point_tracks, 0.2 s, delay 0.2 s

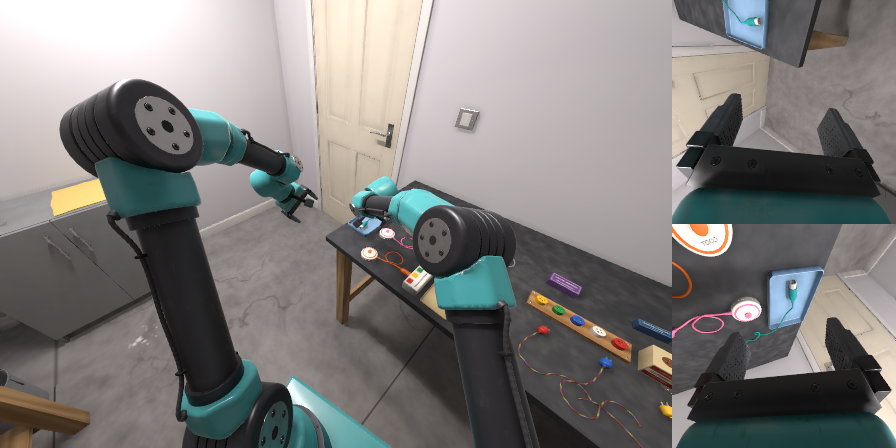R 144 -37 890, -1 33 94, -83 -53 18, 94. L -116 -61 818, 45 36 81, -59 81 -3, 94. Camera 710, 0 -76 -65
0: (376.8, 200.8, 0.776)
1: (383.7, 221.2, 0.879)
2: (359.1, 206.2, 0.900)
10: (282.1, 190.6, 0.720)
11: (293.9, 219.0, 0.816)
12: (312.5, 193.9, 0.820)

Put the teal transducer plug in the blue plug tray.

done
